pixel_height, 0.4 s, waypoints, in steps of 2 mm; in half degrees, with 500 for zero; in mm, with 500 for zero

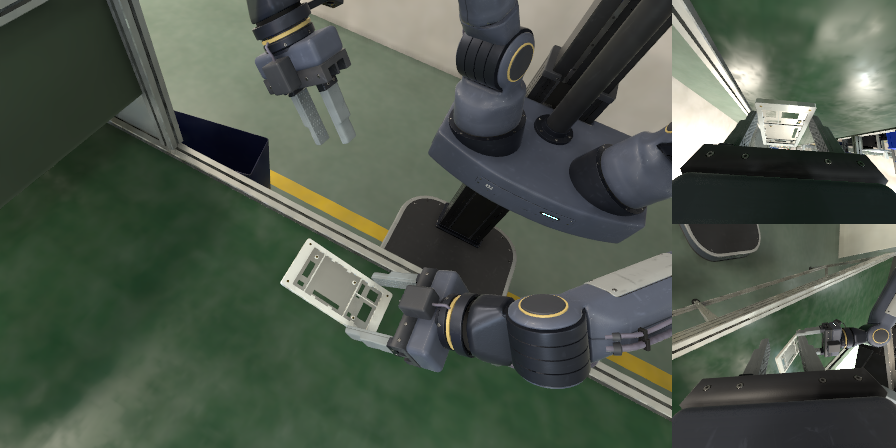R 41 387 367, 49 77 -40, 62 -64 -45, 41. L 107 512 174, -64 68 35, -45 4 -89, 75. Camera 1503, 10 86 50, 99 -12 0

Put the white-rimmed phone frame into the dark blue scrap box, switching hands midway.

R320170548480508472500 L384283508507523516490
